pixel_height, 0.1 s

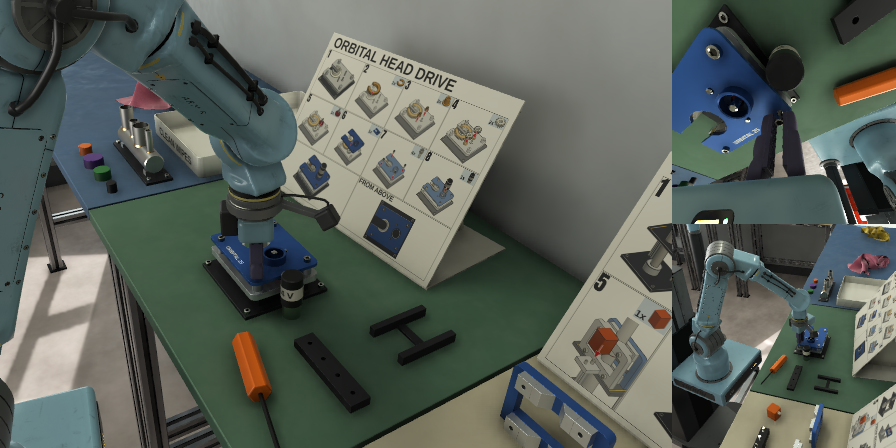R -79 468 651, 1 100 0, 14 0 -99, 9. Base. Camera 542, 3 52 85, 100 -5 0

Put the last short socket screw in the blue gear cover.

R256270067500516500492 B500500500
